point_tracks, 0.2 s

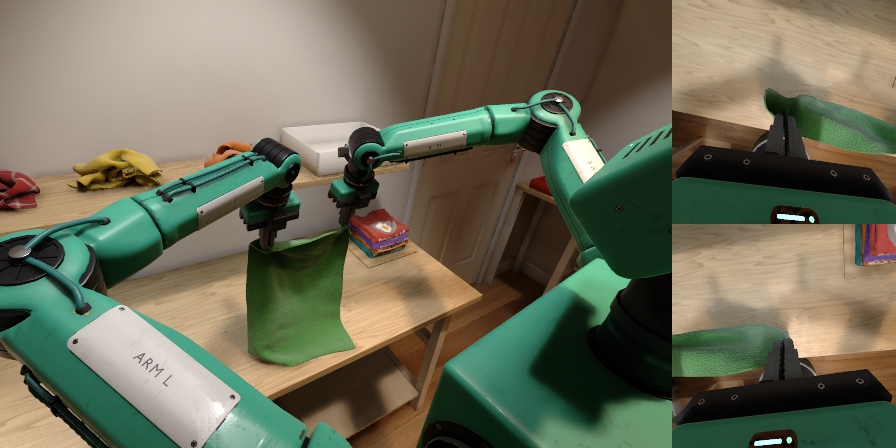R 22 -10 849, -20 72 67, 83 -24 51, 3. L -151 39 740, -20 71 67, 83 -24 51, 4. Base. Camera 757, 7 -86 -51
0: (355.4, 181.0, 0.769)
1: (340.2, 220.1, 0.843)
2: (347.6, 217.9, 0.855)
10: (270.3, 199.4, 0.659)
11: (271.2, 239.4, 0.746)
12: (261.0, 242.3, 0.733)
base: (0.000, 0.000, 0.000)

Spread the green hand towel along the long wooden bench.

0: (350.1, 185.0, 0.790)
1: (335.4, 221.5, 0.868)
2: (341.6, 219.7, 0.878)
10: (266.6, 203.3, 0.681)
11: (266.5, 240.6, 0.769)
12: (258.2, 243.0, 0.759)
